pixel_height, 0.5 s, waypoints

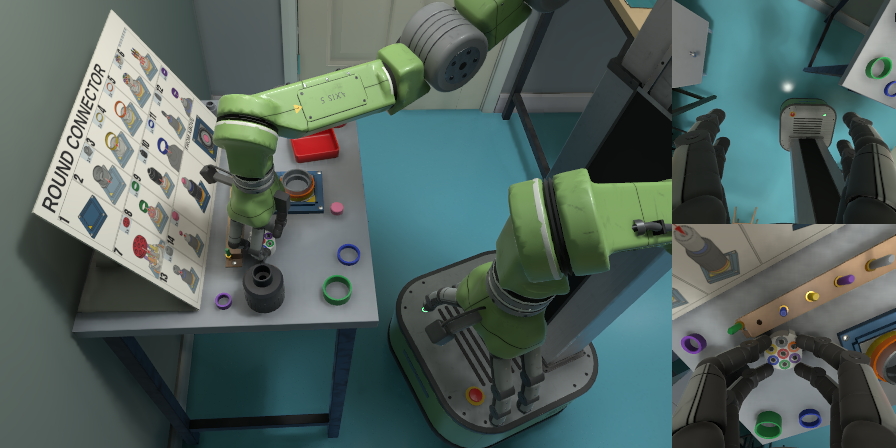R -96 720 486, -1 100 0, 37 1 93, 25, tips 19 -21 144, 18 21 144, -18 20 144, -18 -21 145. L 186 573 235, 0 100 0, -40 0 92, 126, tips 18 74 147, 18 -74 147, -18 -74 147, -18 74 147. Base. Camera 749, 3 81 58, 100 -4 0

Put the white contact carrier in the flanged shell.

R261238027500500500521t500490503i500507502m500508502r500493502 L474350176500500500500 B500500500
